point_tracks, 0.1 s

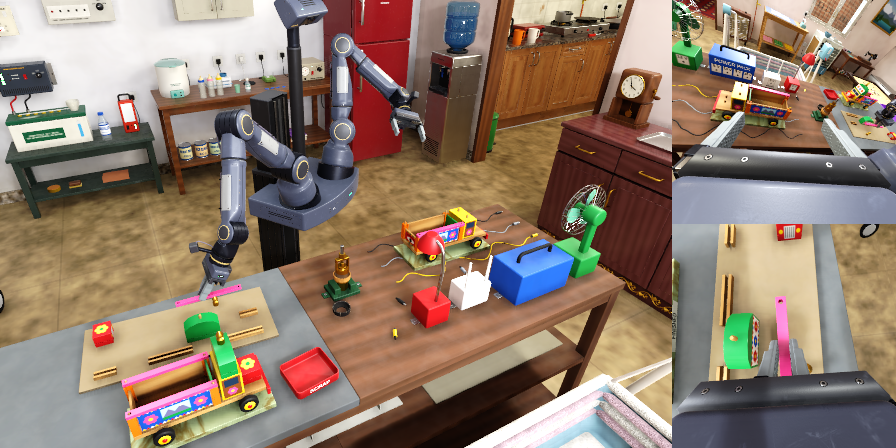R -405 213 1356, -48 84 26, -42 -48 77, 15. L 291 -349 1756, 12 82 -56, -92 -13 -38, 110. Base. Camera 995, 0 -85 -53
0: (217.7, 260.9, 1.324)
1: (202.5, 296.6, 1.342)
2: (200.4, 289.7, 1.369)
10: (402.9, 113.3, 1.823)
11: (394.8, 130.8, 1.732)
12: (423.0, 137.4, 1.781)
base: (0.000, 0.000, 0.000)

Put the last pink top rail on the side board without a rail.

0: (222.6, 251.8, 1.302)
1: (207.3, 287.7, 1.323)
2: (205.5, 283.9, 1.337)
10: (403.0, 113.3, 1.824)
11: (394.9, 130.8, 1.732)
12: (423.1, 137.5, 1.781)
